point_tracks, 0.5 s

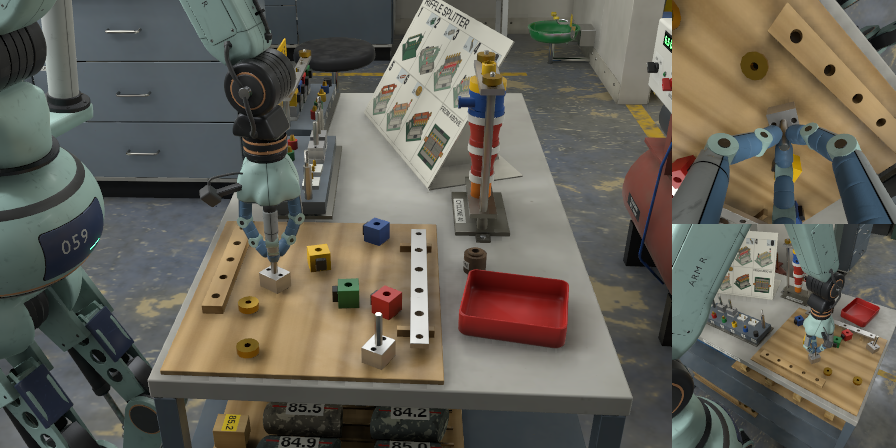R -91 37 1111, 3 87 48, -9 -48 87, 5, tips 0 -11 146, 10 5 146, -9 5 146. Base. Camera 634, -3 -88 -48
0: (266.5, 173.2, 1.052)
1: (272.4, 252.7, 1.100)
2: (272.0, 243.8, 1.122)
3: (0.000, -0.011, 0.146)
4: (0.010, 0.005, 0.146)
5: (-0.009, 0.005, 0.146)
base: (0.000, 0.000, 0.000)

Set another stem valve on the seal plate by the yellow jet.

0: (266.7, 139.9, 1.044)
1: (272.3, 220.6, 1.093)
2: (272.6, 214.0, 1.111)
3: (0.000, -0.005, 0.143)
4: (0.002, 0.001, 0.141)
5: (-0.001, 0.001, 0.141)
